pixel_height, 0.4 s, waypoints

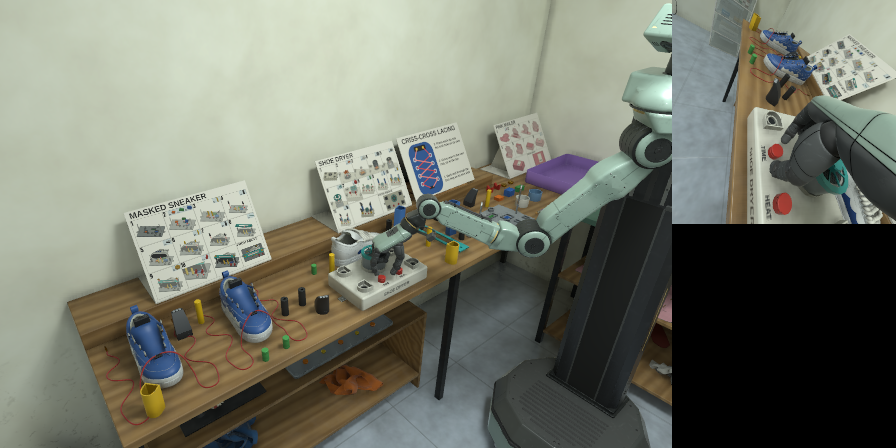R 155 856 1264, -5 100 0, -99 -5 -11, 20, tips 19 29 148, 20 84 150, 8 52 83, -14 49 73. Base. Camera 952, -1 47 88, 100 1 0

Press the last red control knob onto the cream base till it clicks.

R389270092500500500501t500499500i500500500m499500505r500499506
